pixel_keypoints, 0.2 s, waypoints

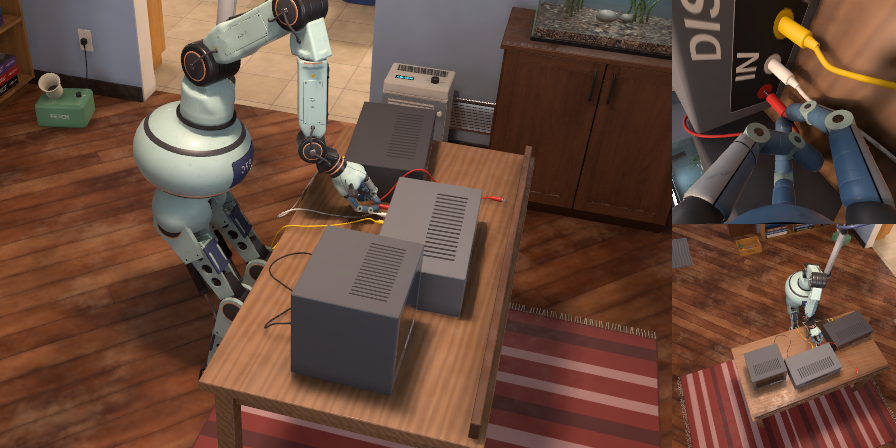R 110 -54 2235, 68 58 44, -69 31 66, 16, tips 0 28 101, 9 6 144, -8 4 143. Base. Camera 1307, 3 -81 -58

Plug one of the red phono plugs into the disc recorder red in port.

R514427499547466501541470496t500499499i492499497m508499496 B500500500
